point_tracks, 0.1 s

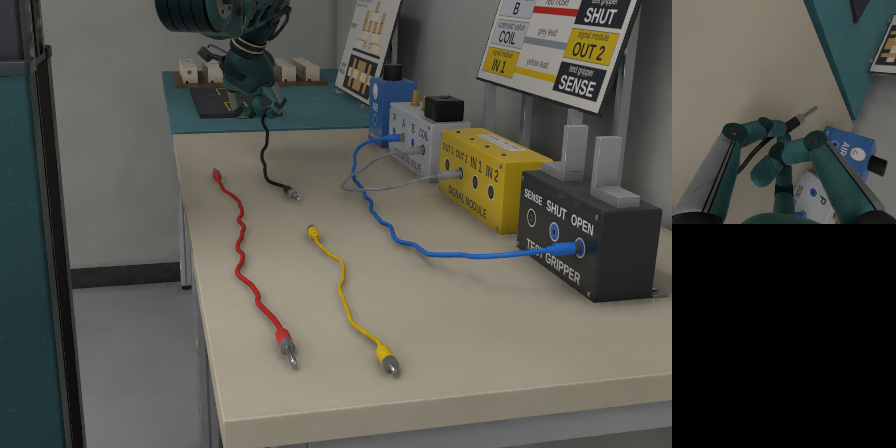R -137 -214 1520, 16 53 83, 83 -53 18, 12, tips 0 -6 147, -19 -11 99, -13 7 151. Base. Camera 1145, 1 -96 -29
0: (246.2, 64.8, 1.420)
1: (255.0, 113.2, 1.517)
2: (269.2, 104.8, 1.523)
3: (0.000, -0.006, 0.147)
4: (-0.019, -0.011, 0.099)
5: (-0.013, 0.007, 0.151)
base: (0.000, 0.000, 0.000)

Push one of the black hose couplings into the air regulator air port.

0: (247.1, 59.5, 1.440)
1: (265.8, 106.5, 1.535)
2: (275.0, 101.5, 1.535)
3: (0.000, 0.004, 0.141)
4: (-0.018, -0.011, 0.099)
5: (-0.004, 0.003, 0.147)
